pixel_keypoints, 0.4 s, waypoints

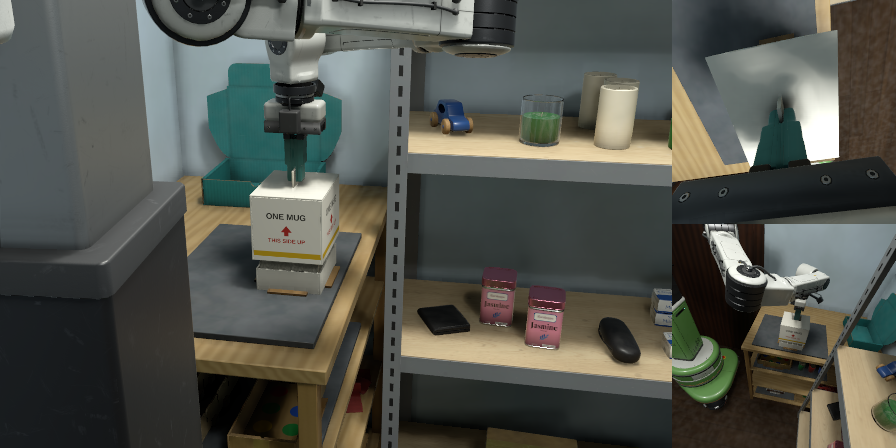R -68 -88 1227, 0 94 35, 98 7 -18, 3. Base. Camera 552, 0 -94 -35

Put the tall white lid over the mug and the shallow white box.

R458328503455432502465432503 B500500500
